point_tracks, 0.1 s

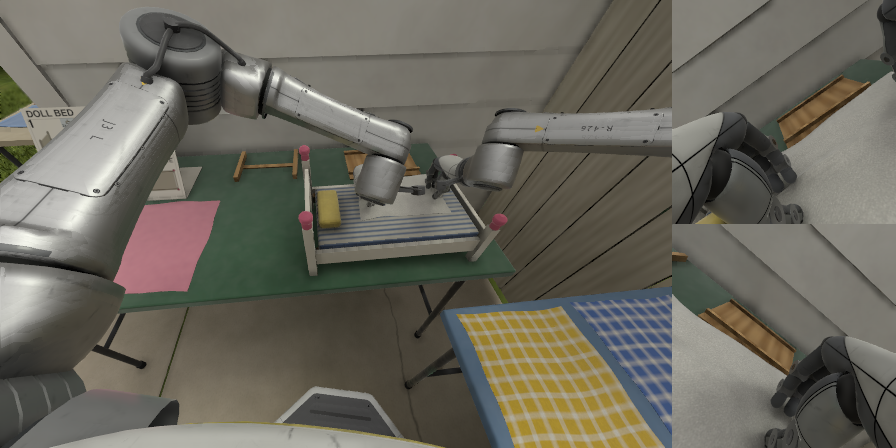R 281 -99 684, 4 48 88, -8 -87 48, 21, tips 15 32 135, 25 69 136, 7 70 135, -12 70 132. L 92 -75 664, 3 48 88, 8 87 -48, 21, tips 16 -33 134, 25 -70 135, 6 -70 136, -12 -70 132. Base. Head 6 48. Camera 568, 0 -67 -75
0: (448.8, 158.6, 0.579)
1: (434.9, 194.3, 0.674)
2: (430.8, 183.0, 0.694)
3: (0.015, 0.032, 0.135)
4: (0.025, 0.069, 0.136)
5: (0.007, 0.070, 0.135)
6: (-0.012, 0.070, 0.132)
10: (372.7, 166.8, 0.558)
11: (369.2, 202.4, 0.654)
12: (367.0, 190.3, 0.673)
13: (0.016, -0.033, 0.134)
14: (0.025, -0.070, 0.135)
15: (0.006, -0.070, 0.136)
16: (-0.012, -0.070, 0.132)
base: (0.000, 0.000, 0.000)
head: (0.105, 0.837)

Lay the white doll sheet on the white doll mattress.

0: (448.1, 160.4, 0.583)
1: (434.4, 195.7, 0.678)
2: (430.4, 184.3, 0.698)
5: (0.007, 0.069, 0.136)
6: (-0.012, 0.071, 0.132)
10: (372.6, 167.6, 0.560)
11: (369.1, 203.1, 0.655)
12: (366.9, 190.9, 0.675)
13: (0.015, -0.032, 0.134)
15: (0.006, -0.070, 0.135)
